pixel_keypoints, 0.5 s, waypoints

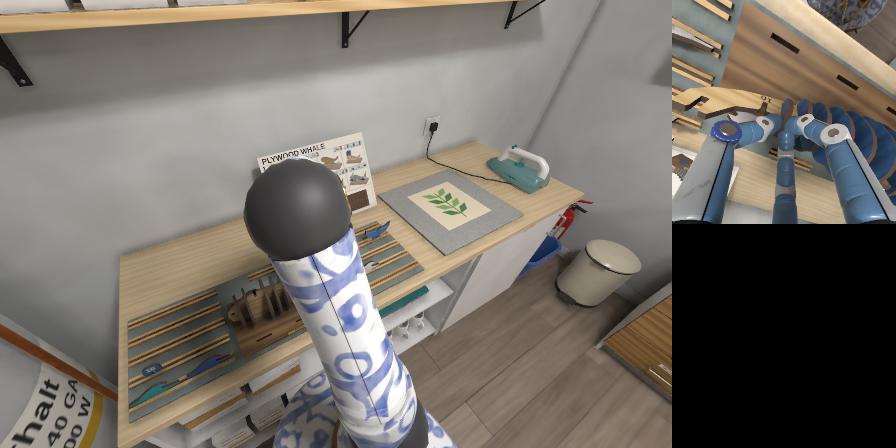R -58 128 756, -2 71 70, -88 32 -35, 1, tips 0 -11 146, 5 5 145, -5 5 144. Base. Camera 731, 0 -74 -68

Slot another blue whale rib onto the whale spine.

R476525500482565502474572498t500495500i503502500m497502500 B500500499
